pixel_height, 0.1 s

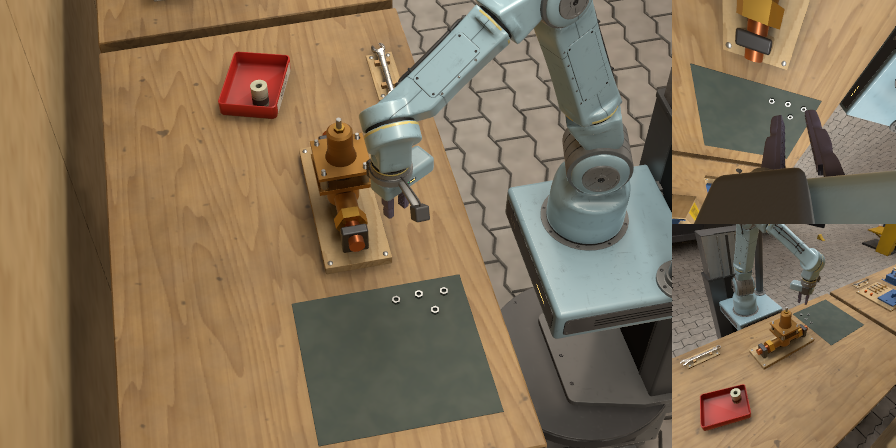R 29 1315 1124, 0 100 1, 76 -1 65, 22. Base. Camera 1480, -4 77 64, 100 5 0

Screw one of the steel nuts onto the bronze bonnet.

R404232143500532500500 B500500500
